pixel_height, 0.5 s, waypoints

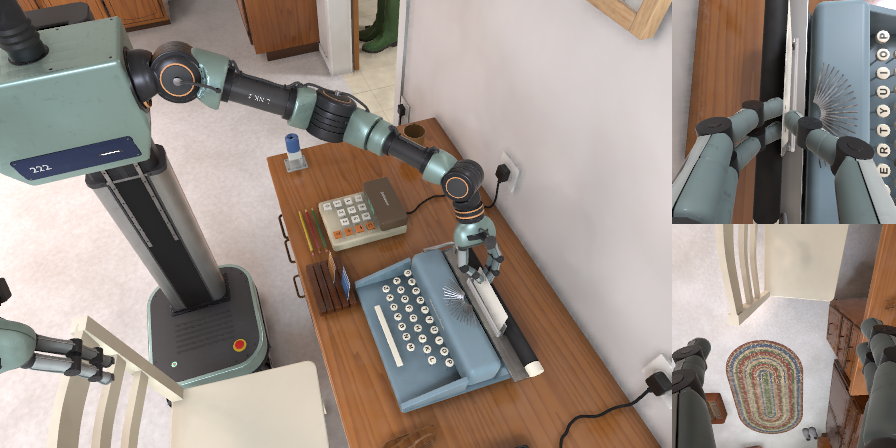R -397 556 198, 0 100 0, 96 0 28, 126, tips 0 -75 146, 12 74 147, -12 74 147. L 282 897 548, 25 86 -45, -95 13 -28, 0, tips 0 8 145, 12 -7 147, -12 -6 146. Camera 1068, -4 78 62, 100 5 0

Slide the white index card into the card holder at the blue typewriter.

R042384512500500500500 L480276154492500505500t500496498i500503499m500503498
